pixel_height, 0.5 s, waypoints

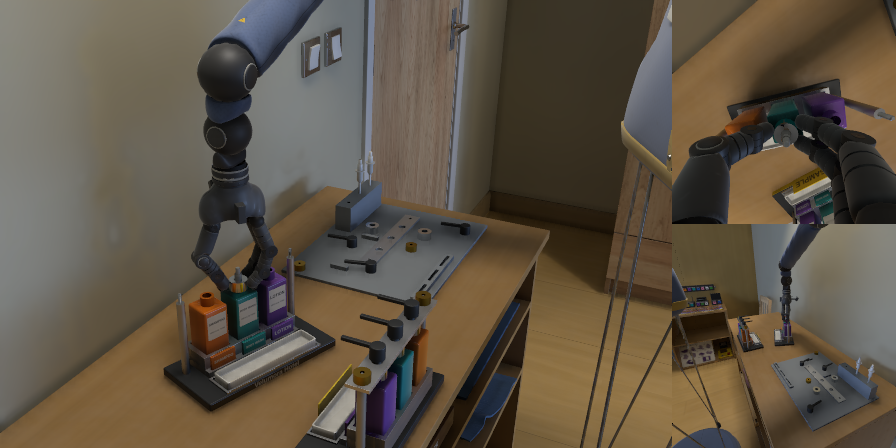R -167 681 1213, 0 100 0, 90 0 44, 26, tips 0 -25 176, 15 24 178, -15 24 178. Base. Camera 841, 0 43 90, 100 -1 0

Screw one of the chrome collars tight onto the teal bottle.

R237276160500385500499t500500500i500499500m500500499 B500500500
